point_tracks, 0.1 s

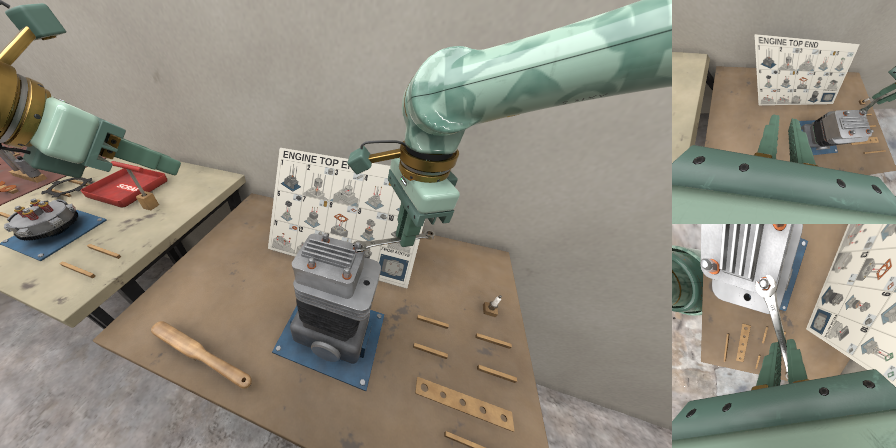R 114 18 409, 0 73 68, -18 -67 72, 10. L -235 -83 342, 40 14 90, 82 37 -43, 15. Base. Head 0 41. Camera 568, 0 -75 -66
0: (422.2, 169.6, 0.328)
1: (408.1, 240.7, 0.399)
2: (401.1, 227.8, 0.420)
10: (30.7, 115.3, 0.234)
11: (169.6, 165.5, 0.335)
12: (156.0, 158.5, 0.350)
base: (0.000, 0.000, 0.000)
head: (0.001, 0.722)

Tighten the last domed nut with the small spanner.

0: (425.3, 172.3, 0.324)
1: (409.3, 241.9, 0.397)
2: (405.0, 233.0, 0.412)
10: (29.9, 115.0, 0.232)
11: (169.6, 165.4, 0.333)
12: (155.9, 158.4, 0.348)
